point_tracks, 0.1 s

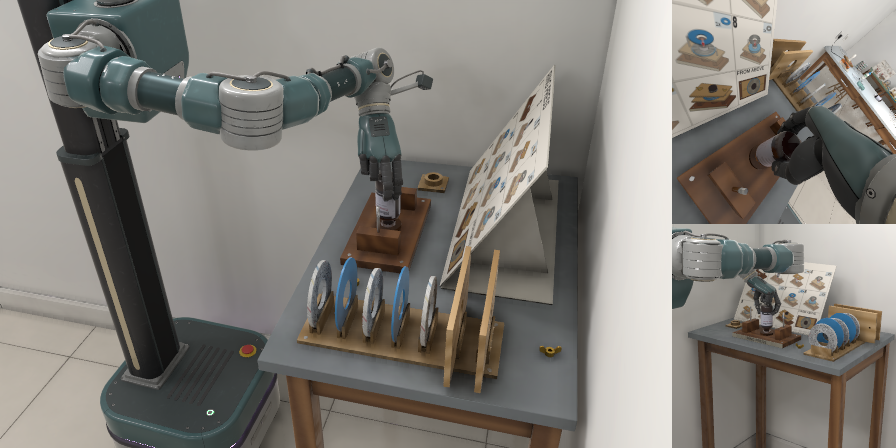R 100 -72 1253, 6 83 56, 10 55 -83, 39, tips 12 20 124, 24 74 125, 6 75 125, -10 43 56, -22 42 50. Base. Camera 1540, -5 -83 -56
0: (386.5, 128.4, 1.186)
1: (384.8, 177.9, 1.277)
2: (390.0, 193.4, 1.228)
3: (0.012, 0.020, 0.124)
4: (0.024, 0.074, 0.125)
5: (0.006, 0.075, 0.125)
6: (-0.010, 0.043, 0.056)
7: (-0.022, 0.042, 0.050)
base: (0.000, 0.000, 0.000)

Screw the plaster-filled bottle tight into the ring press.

0: (387.4, 127.9, 1.186)
1: (386.2, 179.3, 1.271)
2: (389.8, 191.0, 1.235)
3: (0.021, 0.054, 0.113)
4: (0.022, 0.057, 0.121)
5: (0.006, 0.057, 0.120)
